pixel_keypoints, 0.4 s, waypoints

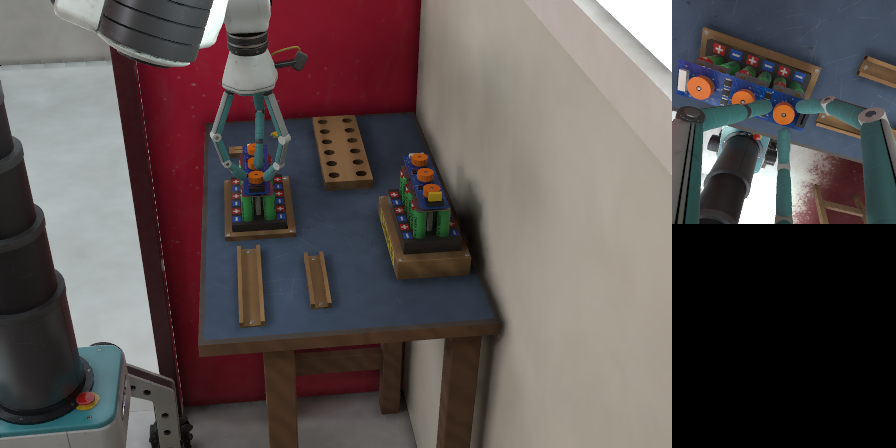R -127 -86 1416, 1 84 55, -10 54 -83, 31, tips 0 -22 200, 19 11 199, -19 11 200. Camera 804, -1 -84 -55

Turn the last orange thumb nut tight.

R415316500422409497417428503t500506500i496498501m505497500
